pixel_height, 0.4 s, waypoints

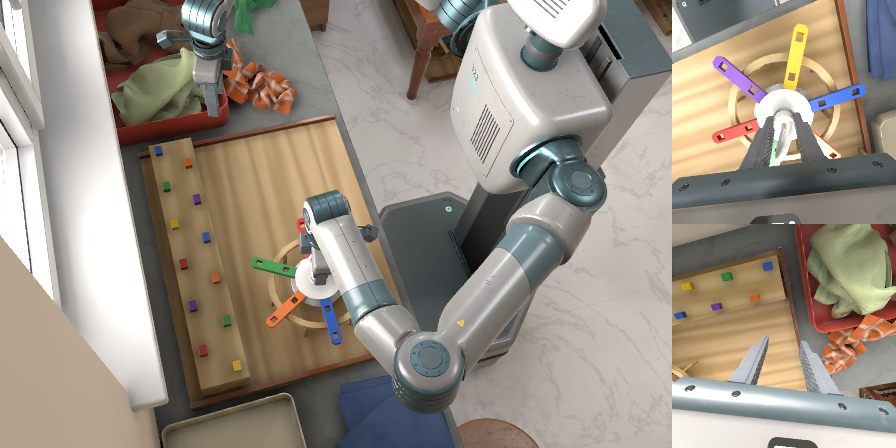R -174 1242 941, 0 100 0, 7 0 100, 52. L 63 1327 575, 0 100 0, 9 0 -100, 32. Base. Camera 1465, 7 89 46, 100 -7 0

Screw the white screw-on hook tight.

R215099223 L318271131500516500490 B500500500
